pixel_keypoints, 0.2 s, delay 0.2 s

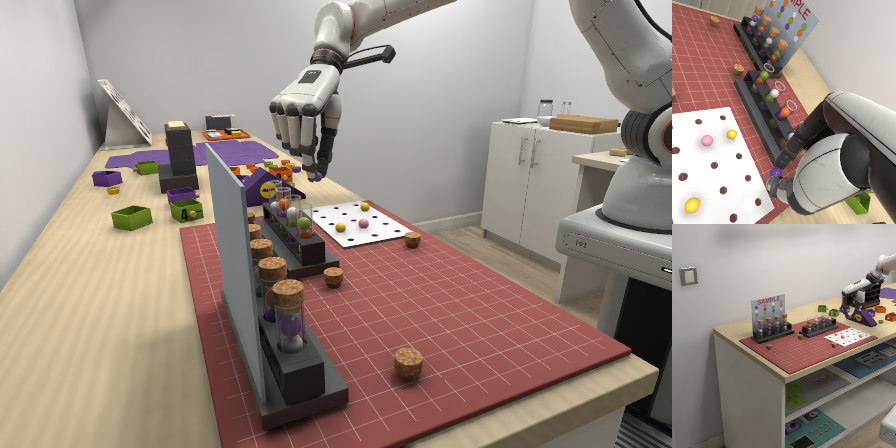R -37 -104 784, 1 95 33, -49 29 -82, 1, tips 22 50 177, 23 83 178, 9 62 92, -14 58 81, -31 58 74. Camera 277, -2 -94 -35

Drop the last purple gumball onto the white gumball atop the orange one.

R445292404451400407446402411t502510497i501491497m500502497r500502499l500500499
